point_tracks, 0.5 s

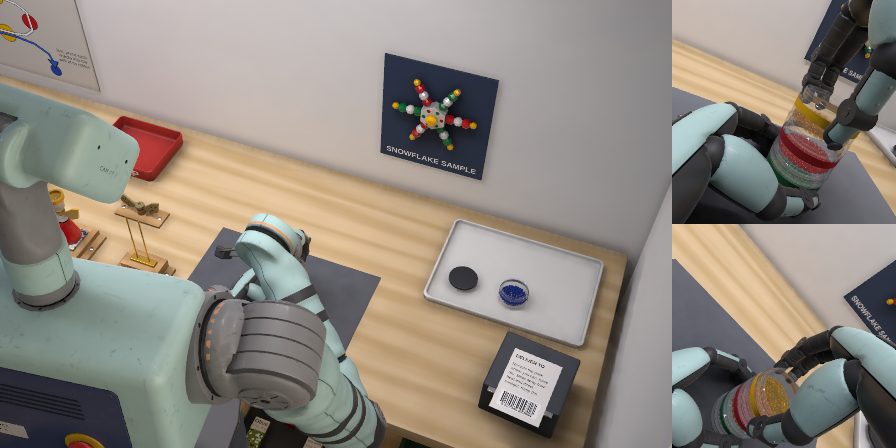R -77 76 1382, 0 66 75, 37 -70 62, 45, tips 13 10 104, 19 67 105, 3 69 105. L -77 117 1424, 94 26 21, -6 75 -66, 43, tips 14 -13 104, 18 -68 106, 5 -68 105. Base. Camera 1154, -1 -67 -74
0: (286.3, 220.3, 1.292)
1: (281.6, 282.0, 1.362)
2: (297.1, 253.8, 1.402)
3: (0.013, 0.010, 0.104)
4: (0.019, 0.067, 0.105)
5: (0.003, 0.069, 0.105)
10: (223.6, 273.6, 1.399)
11: (288.9, 305.1, 1.403)
12: (292.2, 276.2, 1.445)
13: (0.014, -0.013, 0.104)
14: (0.018, -0.068, 0.106)
15: (0.005, -0.068, 0.105)
base: (0.000, 0.000, 0.000)

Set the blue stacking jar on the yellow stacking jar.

0: (329.9, 203.6, 1.263)
1: (321.9, 273.0, 1.325)
2: (338.4, 234.6, 1.380)
3: (0.013, -0.001, 0.105)
4: (0.018, 0.078, 0.105)
5: (0.003, 0.081, 0.105)
10: (223.0, 274.2, 1.400)
11: (288.8, 301.6, 1.410)
12: (291.0, 279.8, 1.442)
13: (0.017, -0.050, 0.091)
14: (0.017, -0.042, 0.099)
15: (0.004, -0.053, 0.102)
